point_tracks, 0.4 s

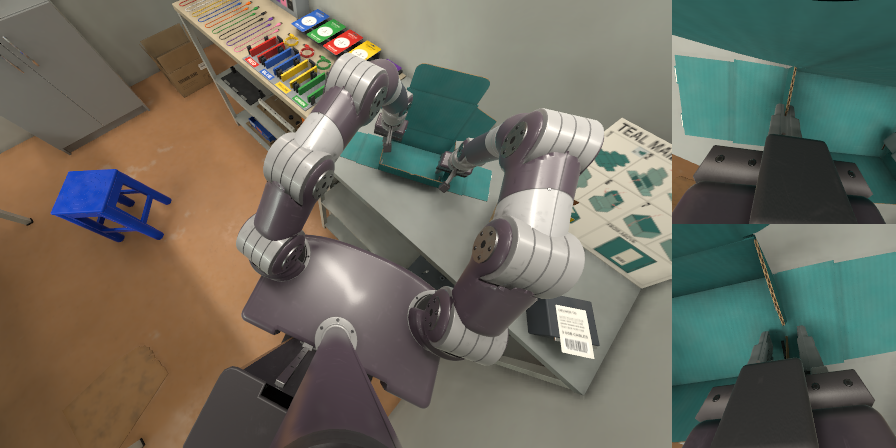R 390 -188 801, 14 -1 99, 93 34 -13, 37. L 186 -299 816, 10 12 99, 92 36 -14, 2. Base. Camera 711, 0 -36 -93
0: (457.3, 161.7, 0.682)
1: (436.1, 168.0, 0.805)
2: (452.0, 172.9, 0.797)
10: (390.7, 122.2, 0.698)
11: (388.9, 141.8, 0.815)
12: (383.2, 140.0, 0.818)
base: (0.000, 0.000, 0.000)

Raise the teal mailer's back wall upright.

0: (457.1, 158.2, 0.697)
1: (436.2, 164.9, 0.819)
2: (451.9, 169.6, 0.812)
10: (390.7, 122.8, 0.701)
11: (388.4, 142.6, 0.818)
12: (383.2, 140.9, 0.821)
